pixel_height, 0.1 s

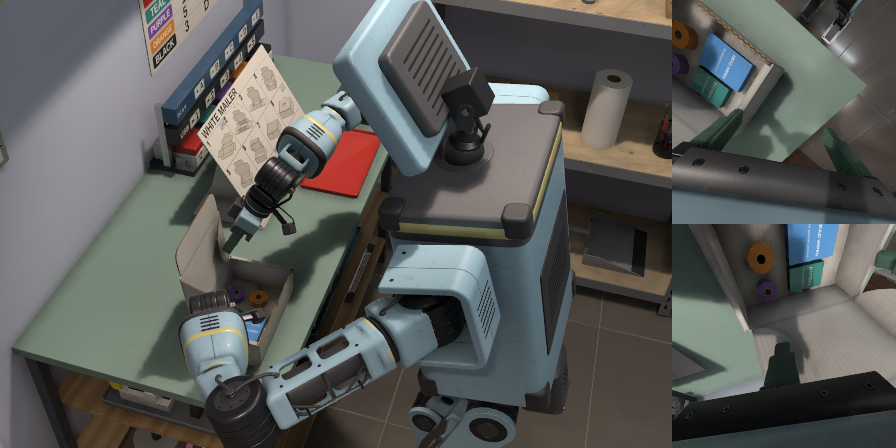R -227 1296 1321, -53 84 -12, -14 -22 -97, 0. L -218 1374 1068, 2 98 21, 14 20 -97, 110. Base. Camera 1447, 0 68 73, 100 -1 0

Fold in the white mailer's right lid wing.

R225245149500500500501 L225364060493499499501 B500500500
